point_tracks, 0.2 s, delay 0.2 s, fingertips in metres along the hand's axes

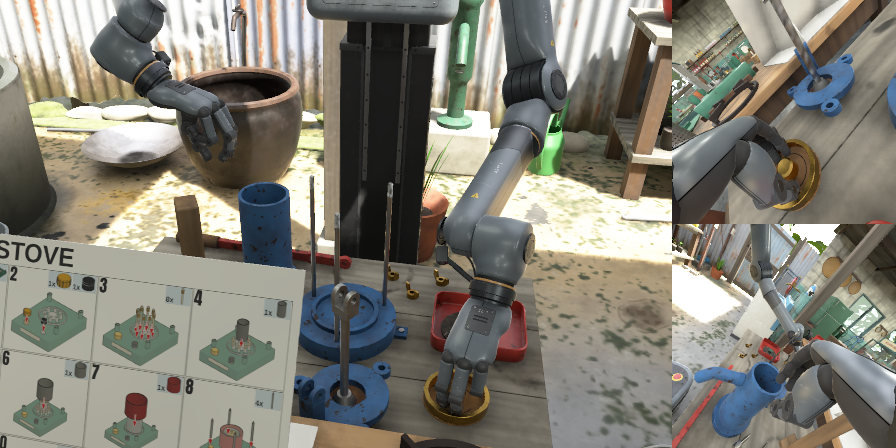R -202 -122 1043, 23 88 42, 90 -3 -43, 23, tips 17 27 124, 25 67 124, 6 66 124, -13 40 66. L 174 238 894, -2 88 47, 45 -41 80, 35, tips 17 -21 123, 26 -73 124, 6 -73 124, -13 -40 66. Base. Camera 685, 0 -86 -51
0: (191.4, 80.9, 0.992)
1: (204.4, 151.5, 1.052)
2: (225.2, 149.5, 1.034)
3 thumb: (0.017, 0.027, 0.124)
4 index: (0.025, 0.067, 0.124)
5 middle: (0.006, 0.066, 0.124)
6 ring: (-0.013, 0.040, 0.066)
10: (466.0, 320.3, 0.839)
11: (461.2, 376.4, 0.916)
12: (450.0, 400.1, 0.873)
13 thumb: (0.017, -0.021, 0.123)
14 index: (0.026, -0.073, 0.124)
15 middle: (0.006, -0.073, 0.124)
16 ring: (-0.013, -0.040, 0.066)
base: (0.000, 0.000, 0.000)

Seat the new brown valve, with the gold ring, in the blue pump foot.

0: (191.4, 80.9, 0.993)
1: (204.3, 151.5, 1.052)
2: (225.2, 149.5, 1.034)
4 index: (0.026, 0.067, 0.124)
10: (465.8, 320.2, 0.838)
11: (460.2, 378.2, 0.912)
12: (450.8, 398.0, 0.876)
13 thumb: (0.017, -0.025, 0.123)
14 index: (0.026, -0.068, 0.124)
15 middle: (0.006, -0.068, 0.124)
16 ring: (-0.013, -0.041, 0.066)
base: (0.000, 0.000, -0.001)
